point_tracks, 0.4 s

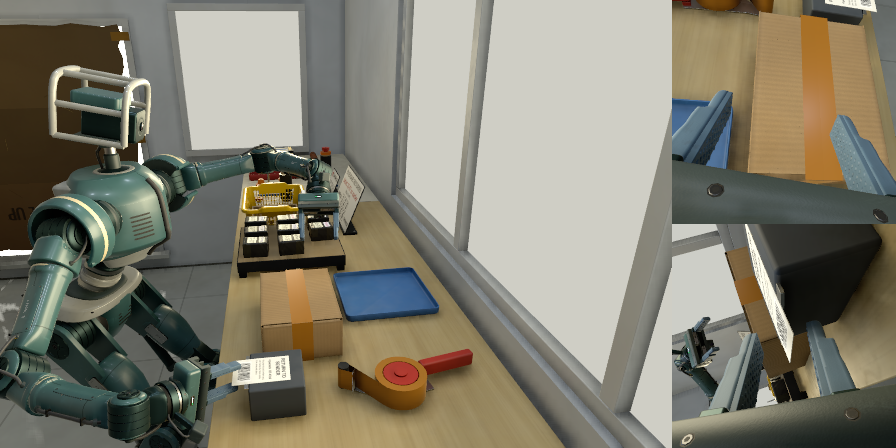R -205 302 905, 62 -3 78, -16 97 17, 36. L -45 29 1223, 3 87 -49, -100 3 -1, 78. Base. Camera 690, -1 -93 -36
0: (176.7, 396.0, 0.811)
1: (232.7, 363.1, 0.901)
2: (229.2, 389.1, 0.910)
10: (317.6, 196.1, 1.282)
11: (299.5, 234.5, 1.223)
12: (336.5, 233.5, 1.224)
base: (0.000, 0.000, 0.000)

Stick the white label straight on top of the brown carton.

0: (176.7, 396.0, 0.811)
1: (231.6, 371.1, 0.904)
2: (230.2, 381.3, 0.907)
10: (317.6, 196.1, 1.282)
11: (299.5, 234.6, 1.223)
12: (336.5, 233.6, 1.224)
